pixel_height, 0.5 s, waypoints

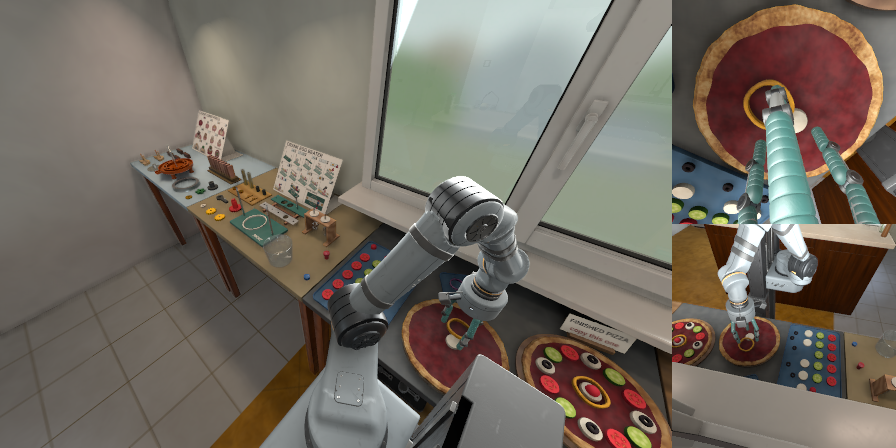R 364 694 362, 0 100 0, 66 0 -75, 79. Base. Camera 761, 0 63 78, 100 0 0

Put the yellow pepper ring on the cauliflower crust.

R454338045499511500491
